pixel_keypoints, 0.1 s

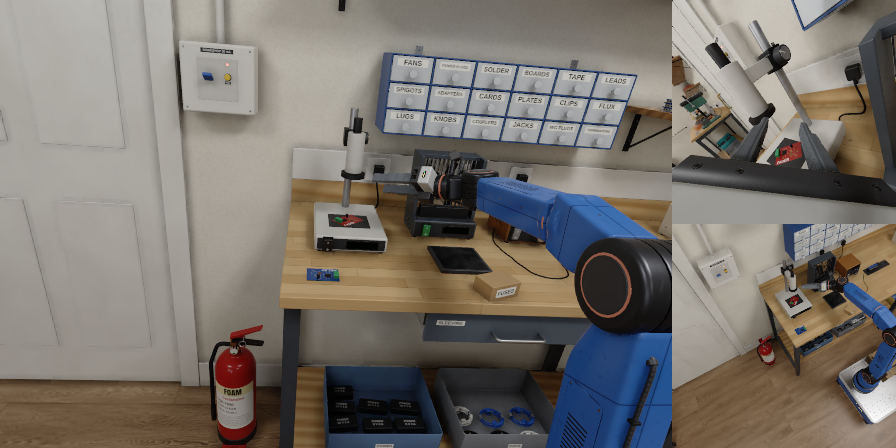R 133 -115 1121, -80 -11 59, 52 38 76, 57. Camera 508, 8 -91 -40

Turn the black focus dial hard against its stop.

R581436518541406510548431511
